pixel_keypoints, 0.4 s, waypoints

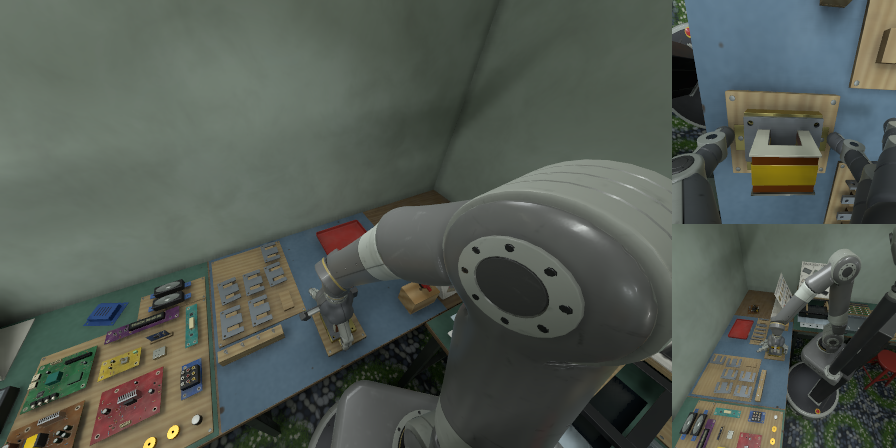R -4 303 702, -3 70 71, -43 -65 63, 120, tips 0 -76 176, 30 121 160, 0 67 178, -30 119 162. Base. Camera 734, 0 -73 -68

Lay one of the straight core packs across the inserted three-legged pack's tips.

R499616491507671497490615487t500508500i500504497m500496500r500506495 B500500500
